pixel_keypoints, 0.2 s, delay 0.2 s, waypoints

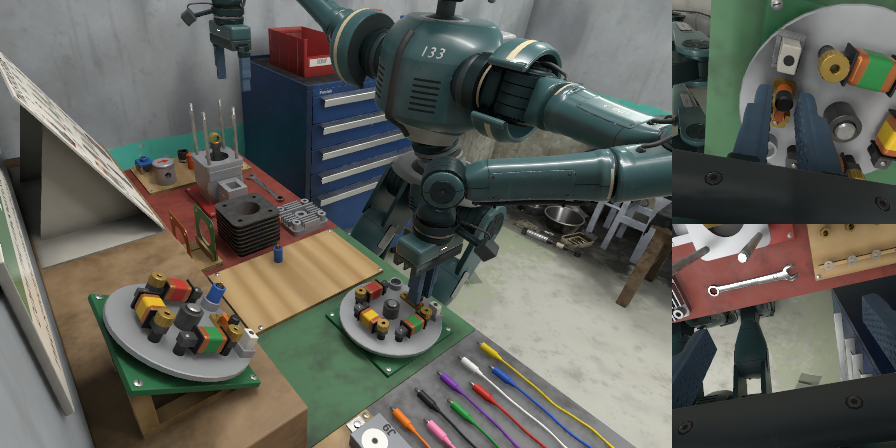R -241 -338 987, -6 84 54, -62 -46 64, 110. L 142 116 712, -5 84 54, -78 30 -55, 18. Base. Camera 525, 5 -84 -54

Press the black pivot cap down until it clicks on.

R393200500 L598501491577597490594583494 B500500500
